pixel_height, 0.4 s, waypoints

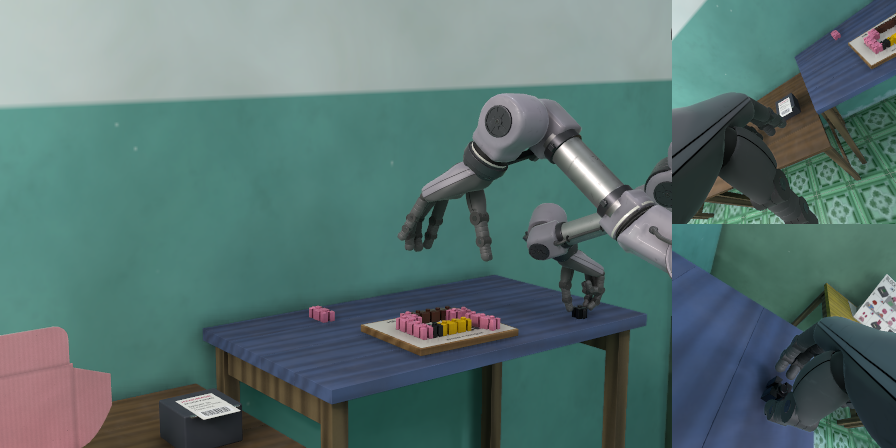R 543 582 2212, 0 100 0, 91 0 42, 34, tips 15 22 124, 23 72 125, 5 71 125, -11 40 66, -27 38 60. L 174 301 1482, -2 100 -1, 72 1 -69, 96, tips 15 12 123, 26 -105 124, 5 -106 125, -16 -106 122, -40 -102 103. Base. Camera 611, 0 18 98, 100 1 0

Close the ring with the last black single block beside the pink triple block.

R578307021500500500486t500507500i500492500m500493500r500500500l500500500 L453247310 B500500500
